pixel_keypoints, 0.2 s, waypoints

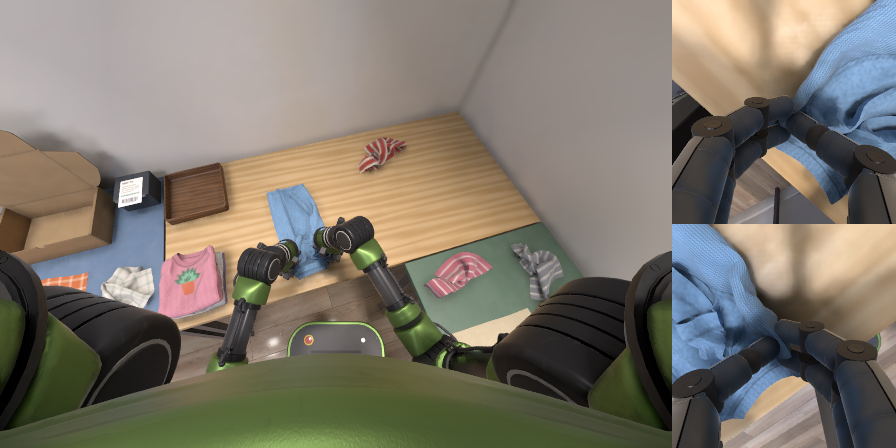R -21 101 822, 0 45 89, 92 35 -18, 0, tips 0 -11 144, 12 1 146, -12 1 146. L -141 141 802, 0 46 89, 46 -79 41, 0, tips 0 10 143, 12 -1 146, -12 -1 146. Base. Head 0 63. Camera 829, 0 -45 -89

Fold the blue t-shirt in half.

R490509477488532480493536480t500526484i500479488m500479488 L445532477454550480450558480t500475485i500521487m500520488 B500500500
